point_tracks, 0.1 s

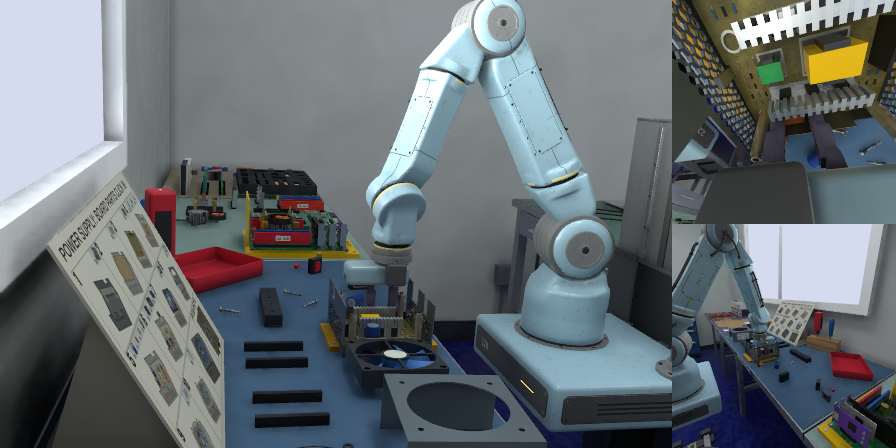R 88 150 1135, -5 98 21, -99 -2 -17, 24. Base. Camera 411, 6 -98 -21
0: (391.7, 242.7, 1.110)
1: (399.2, 310.7, 1.139)
2: (374.0, 310.8, 1.131)
base: (0.000, 0.000, 0.000)

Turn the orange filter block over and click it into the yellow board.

0: (391.7, 242.6, 1.110)
1: (392.4, 310.6, 1.137)
2: (380.9, 310.7, 1.134)
